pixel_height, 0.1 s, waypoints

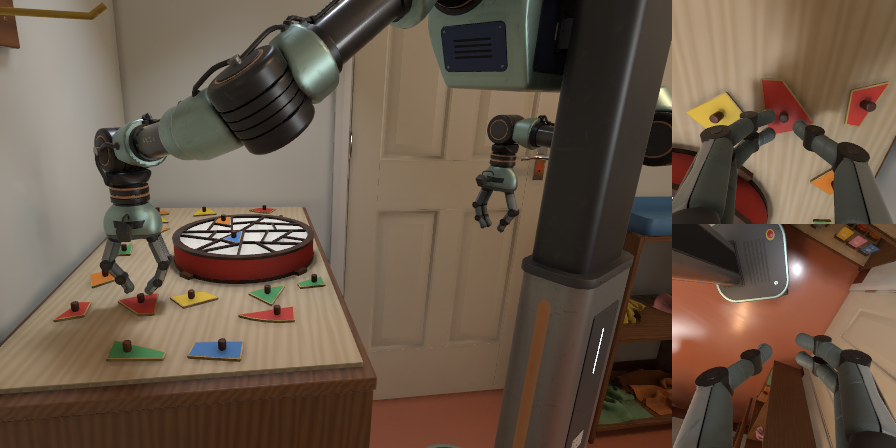R 410 307 1069, 0 100 0, -60 0 80, 25, tips 0 -22 146, 12 21 146, -12 21 146. L -332 334 707, 1 100 0, -98 1 -19, 18, tips 0 18 145, 12 -17 146, -12 -17 147. Base. Camera 382, 1 29 96, 100 -3 0

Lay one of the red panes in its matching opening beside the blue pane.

R492223075500500500499t500500500i500500501m500500501 L140291032500500500490t500495500i500505500m500506500 B500500500
